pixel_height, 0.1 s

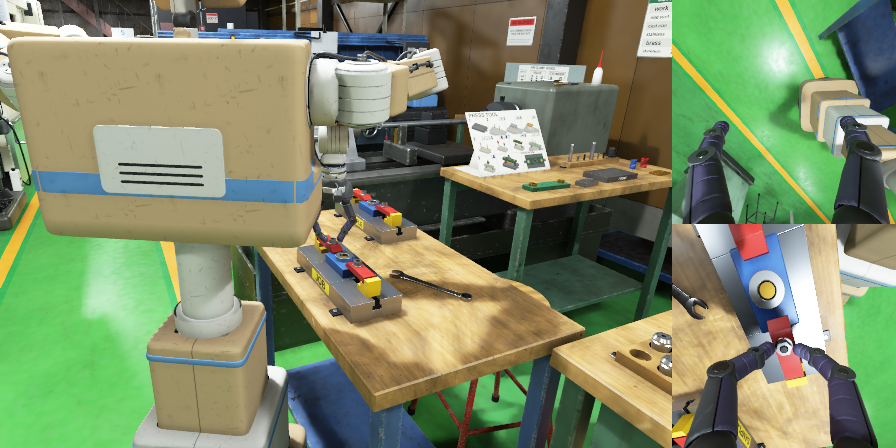R -2 422 1043, 0 100 0, -100 0 -10, 20, tips 0 -19 146, 0 18 147. L -602 299 1144, 0 100 0, 99 0 -10, 126, tips 0 75 146, 0 -74 147. Base. Camera 520, 0 35 94, 100 -1 0

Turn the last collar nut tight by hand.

R332235098500453501503t500499500i500501500 B500500500
